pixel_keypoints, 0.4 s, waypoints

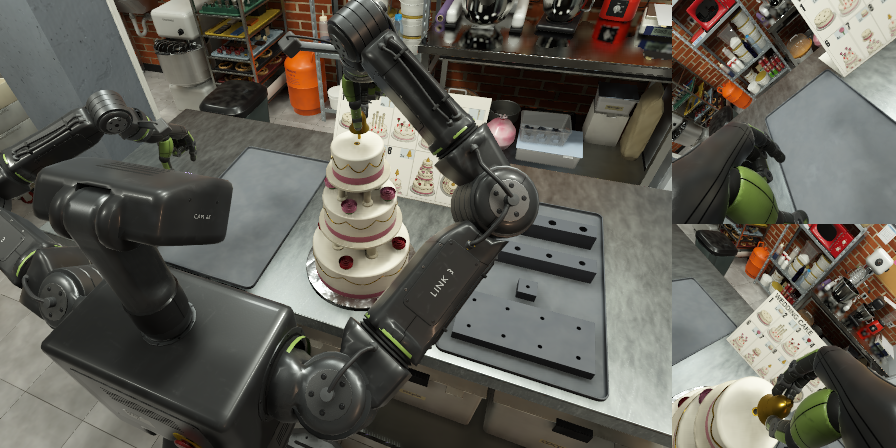R 42 -196 770, 8 71 70, 13 -71 69, 19, tips 16 29 124, 24 63 125, 7 63 125, -10 43 56, -22 42 51. L -362 -140 1000, 7 71 70, -39 67 -64, 39, tips 15 -10 124, 15 -83 125, 6 -44 74, -10 -40 66, -21 -39 60. Base. Camera 826, -7 -71 -70

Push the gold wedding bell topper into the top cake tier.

R517249511519350516521339503t500513497i499493498m500494498r500499500l501500500 L330344499339423497356400502t501499500i500500500m500500500l501500499 B500500500
